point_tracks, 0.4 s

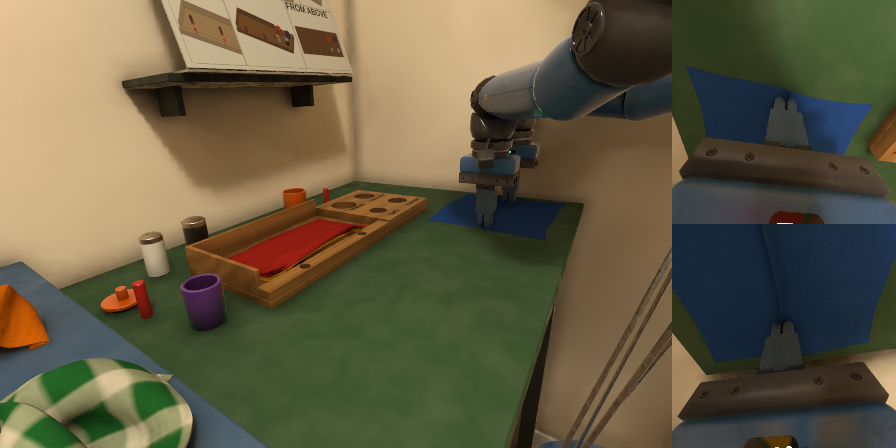R 404 -64 831, 6 94 33, -79 -16 59, 2. L 291 -10 696, 6 94 32, -79 -15 59, 2. Base. Camera 249, -6 -94 -33
0: (513.7, 143.6, 0.792)
1: (513.3, 196.3, 0.825)
2: (503.2, 195.3, 0.838)
10: (488.9, 156.4, 0.658)
11: (478.1, 217.2, 0.703)
12: (489.8, 218.8, 0.690)
base: (0.000, 0.000, 0.000)

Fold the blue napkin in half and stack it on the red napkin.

0: (513.6, 138.3, 0.789)
1: (513.1, 191.4, 0.822)
2: (503.2, 190.5, 0.835)
10: (490.1, 151.0, 0.653)
11: (479.4, 212.6, 0.698)
12: (491.0, 214.1, 0.685)
